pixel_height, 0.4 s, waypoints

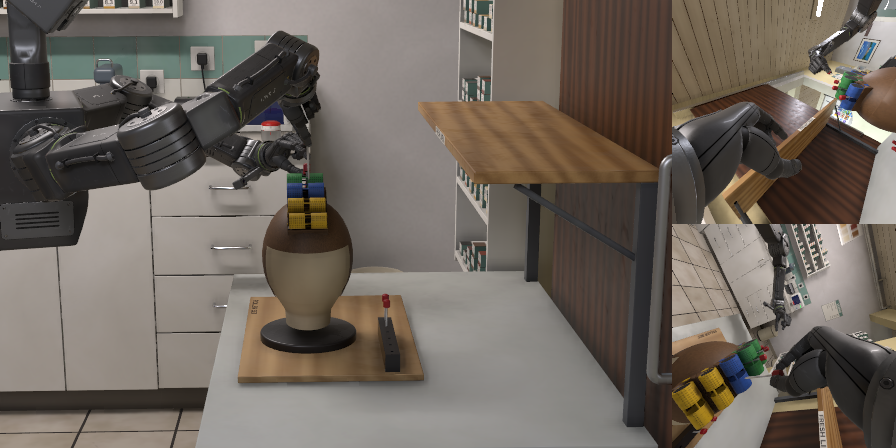R -53 281 1828, 32 89 32, -29 -23 93, 3, tips 13 27 105, 13 48 106, 5 37 59, -8 34 52, -18 33 47. L -62 395 2203, 72 35 -60, -2 87 48, 21, tips 12 -16 105, 12 -62 105, 6 -37 62, -8 -34 56, -18 -33 50. Camera 661, 0 23 97, 100 0 0

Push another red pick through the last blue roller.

R303145365500500500497t501503499i500495499m500500501r500500501l499500501 L304164266500502499501t500501500i500501500m500500500r500500500l500500500
